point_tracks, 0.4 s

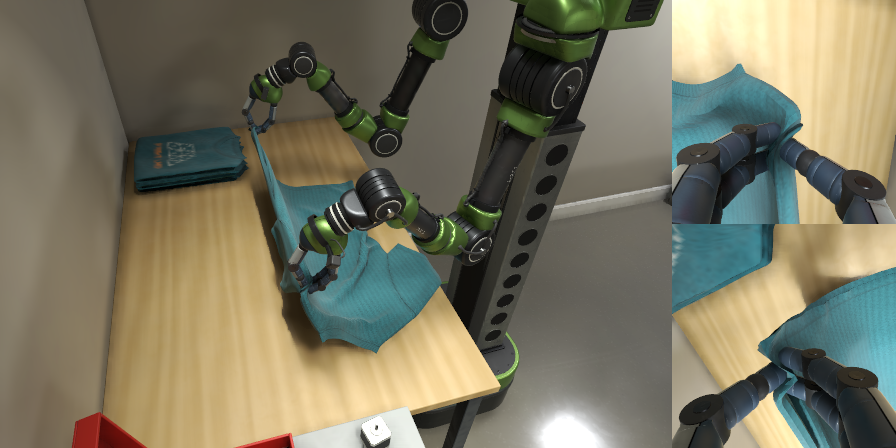R -228 -275 1357, -32 80 50, 95 27 18, 0, tips 0 -6 144, 12 4 147, -12 5 146. L -59 115 939, -32 80 50, -93 -18 -31, 0, tips 0 4 144, 12 -10 146, -12 -10 146. Base. Camera 1716, 1 -77 -64
0: (265.8, 87.2, 1.297)
1: (251.8, 125.9, 1.355)
2: (258.6, 128.0, 1.359)
3: (0.000, -0.006, 0.144)
4: (0.012, 0.004, 0.147)
5: (-0.012, 0.005, 0.146)
10: (324.3, 233.2, 0.879)
11: (300.6, 280.6, 0.936)
12: (310.2, 282.0, 0.942)
13: (0.000, 0.004, 0.144)
14: (0.012, -0.010, 0.146)
15: (-0.012, -0.010, 0.146)
base: (0.000, 0.000, 0.000)

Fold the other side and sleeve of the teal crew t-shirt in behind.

0: (266.4, 86.9, 1.297)
1: (252.3, 125.6, 1.355)
2: (259.2, 127.7, 1.358)
3: (0.000, 0.024, 0.124)
4: (0.012, -0.023, 0.130)
5: (-0.012, -0.020, 0.132)
10: (325.3, 233.2, 0.879)
11: (301.4, 280.6, 0.935)
12: (311.0, 282.0, 0.942)
13: (0.000, -0.026, 0.123)
14: (0.012, 0.015, 0.133)
15: (-0.012, 0.016, 0.132)
base: (0.016, 0.001, 0.000)
